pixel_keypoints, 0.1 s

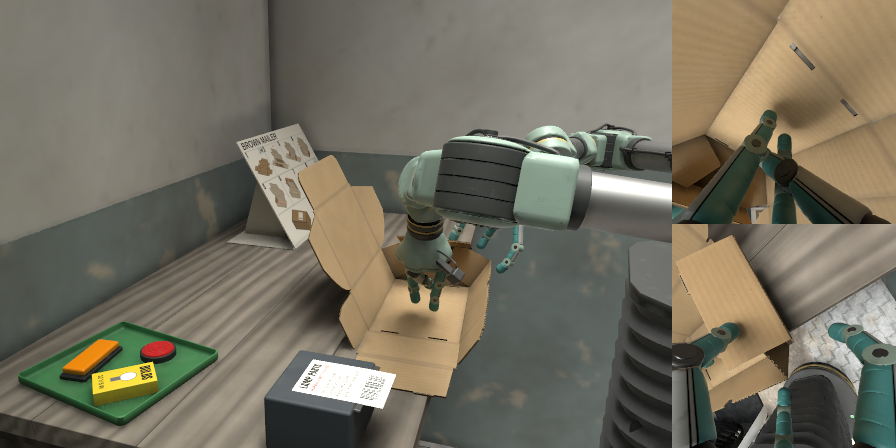R 298 51 1151, -48 83 29, 87 41 28, 110, tips 0 -63 147, 55 31 146, -55 32 147. L 155 136 1005, 5 83 55, -55 48 -68, 32, tips 0 -33 130, 20 -7 156, -15 -8 155. Base. Camera 1286, 0 -96 -29

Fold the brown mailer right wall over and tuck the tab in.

R674463499615515498668554500t500500500i500500500m500500500 L579521460566608476585590464t500500500i496493500m500500500 B500500500
